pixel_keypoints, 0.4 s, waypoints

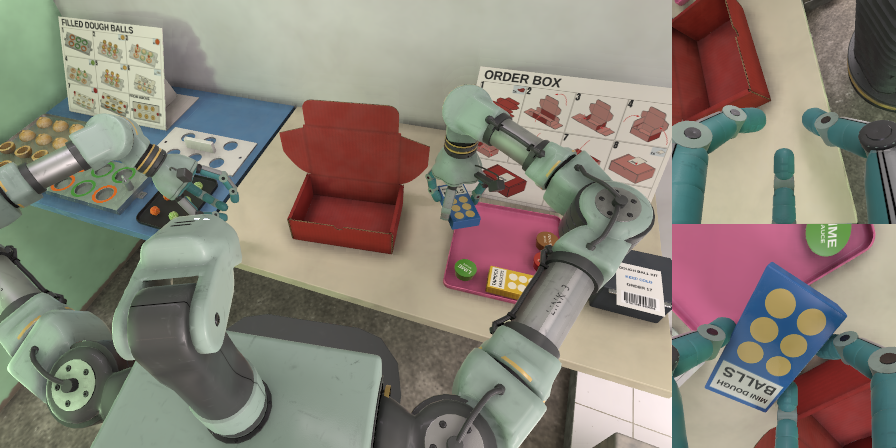R 244 -43 898, 9 65 76, -98 18 -4, 60, tips 0 -49 147, 24 20 145, -27 19 145. L -230 -37 875, 72 50 48, -16 79 -59, 34, tips 0 25 147, 22 -12 146, -22 -12 146. Base. Camera 1593, -8 -65 -76

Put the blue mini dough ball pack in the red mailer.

R545390540561452531531454541t500517498i494487496m504492498 L337424500384489498393456502t500500500i501500500m499500500 B500500500
